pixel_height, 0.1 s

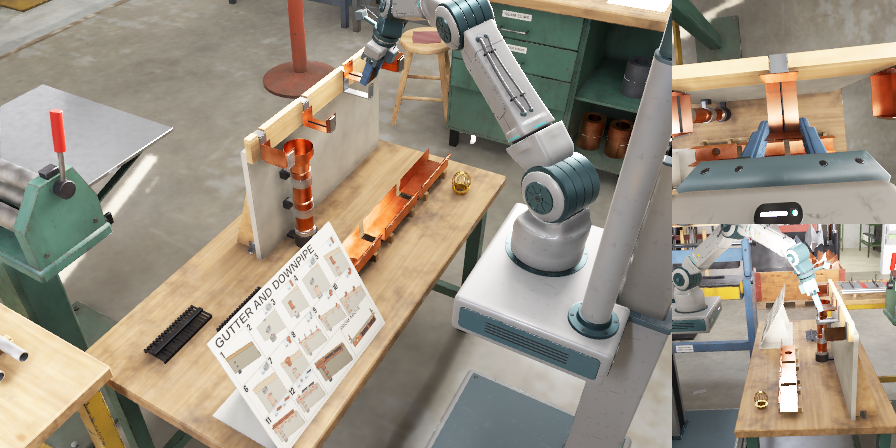R 59 827 1632, -30 93 19, 54 0 84, 43. Base. Camera 1211, -2 64 77, 100 4 0

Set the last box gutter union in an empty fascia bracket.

R367077379500500500490 B500500500
